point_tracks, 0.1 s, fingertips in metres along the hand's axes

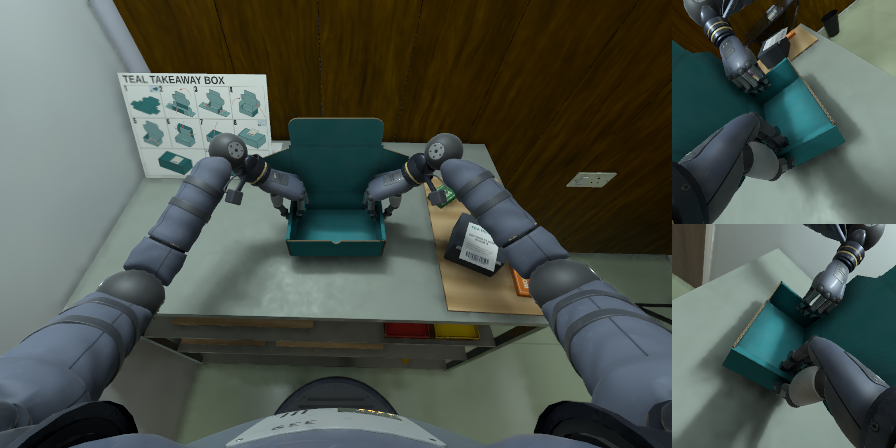R 111 -23 702, 0 59 81, -100 -5 4, 5, tips 15 36 124, 21 55 125, 4 56 125, -12 58 122, -28 57 109. L -111 -23 702, 0 59 80, -100 5 -4, 4, tips 15 -36 125, 21 -55 125, 4 -57 126, -12 -58 122, -27 -58 109. Base. Head 0 54. Camera 1437, 0 -59 -81
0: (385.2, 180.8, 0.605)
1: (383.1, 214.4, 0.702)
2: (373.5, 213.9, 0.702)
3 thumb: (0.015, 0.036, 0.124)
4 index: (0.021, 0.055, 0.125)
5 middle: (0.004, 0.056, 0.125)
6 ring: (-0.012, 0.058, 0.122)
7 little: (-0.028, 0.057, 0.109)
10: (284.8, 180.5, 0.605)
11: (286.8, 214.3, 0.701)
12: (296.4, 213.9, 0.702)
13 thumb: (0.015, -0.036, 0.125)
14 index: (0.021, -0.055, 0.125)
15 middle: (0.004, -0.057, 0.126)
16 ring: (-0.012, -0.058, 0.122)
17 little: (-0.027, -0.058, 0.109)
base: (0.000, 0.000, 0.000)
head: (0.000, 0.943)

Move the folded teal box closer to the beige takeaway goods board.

0: (384.5, 183.8, 0.619)
1: (381.6, 216.1, 0.716)
2: (374.0, 215.7, 0.717)
3 thumb: (0.017, 0.056, 0.116)
4 index: (0.021, 0.044, 0.121)
5 middle: (0.005, 0.046, 0.120)
6 ring: (-0.012, 0.056, 0.121)
7 little: (-0.027, 0.055, 0.109)
10: (285.6, 183.8, 0.620)
11: (288.3, 216.3, 0.716)
12: (296.0, 215.9, 0.717)
13 thumb: (0.019, -0.060, 0.116)
14 index: (0.020, -0.044, 0.121)
15 middle: (0.005, -0.049, 0.123)
16 ring: (-0.012, -0.054, 0.120)
17 little: (-0.027, -0.056, 0.109)
